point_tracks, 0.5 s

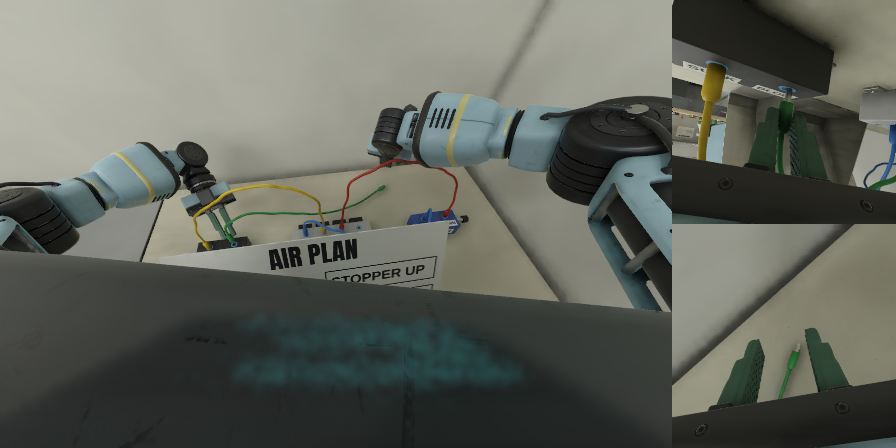R 162 -196 668, 22 -2 97, 93 30 -21, 40. L -280 24 580, 44 89 6, 85 -44 29, 12. Base. Head 6 55. Camera 573, 0 -57 -82
0: (389.9, 144.3, 0.551)
1: (379.6, 154.7, 0.674)
2: (399.2, 159.6, 0.662)
10: (204.8, 190.5, 0.573)
11: (233.1, 229.5, 0.585)
12: (220.8, 235.1, 0.576)
base: (0.000, 0.000, 0.000)
head: (0.097, 0.968)

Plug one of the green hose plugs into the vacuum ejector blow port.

0: (389.8, 144.4, 0.552)
1: (379.5, 154.8, 0.675)
2: (399.1, 159.7, 0.663)
10: (205.5, 193.1, 0.572)
11: (231.9, 233.1, 0.582)
12: (224.3, 236.7, 0.577)
